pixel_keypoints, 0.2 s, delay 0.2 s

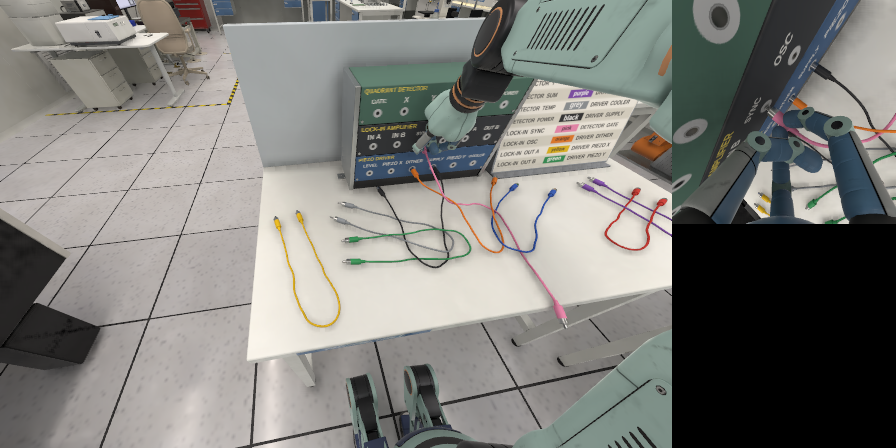R 211 -182 530, -7 21 97, 13 97 -20, 17, tips 0 29 108, 10 2 143, -10 1 143. Base. Head -9 49. Camera 1276, 0 -66 -75

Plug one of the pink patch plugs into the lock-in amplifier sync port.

R618328497587372497590389500t500500501i483495489m517496489 B500500500 E499500
